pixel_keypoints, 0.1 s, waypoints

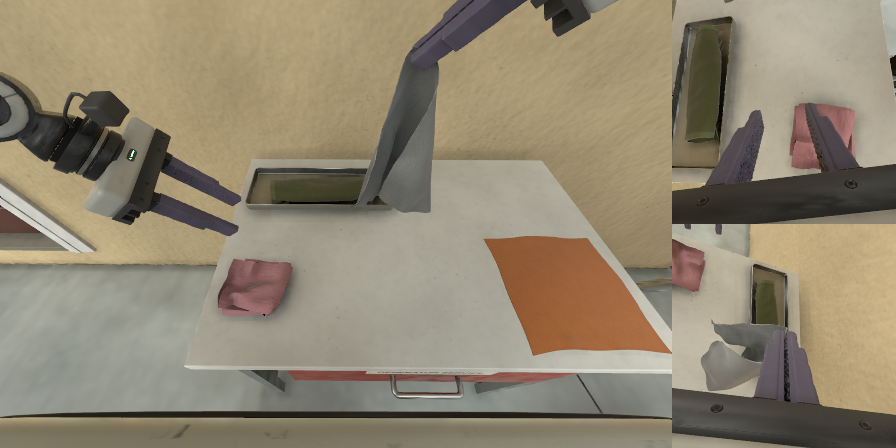R 108 -206 310, -51 10 85, 14 -97 19, 2. L -178 -18 431, 57 37 73, 12 85 -52, 50. Base. Head 0 52. Camera 1329, 0 -62 -79

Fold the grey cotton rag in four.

R708117500588253501589235498 B501500500 E500501
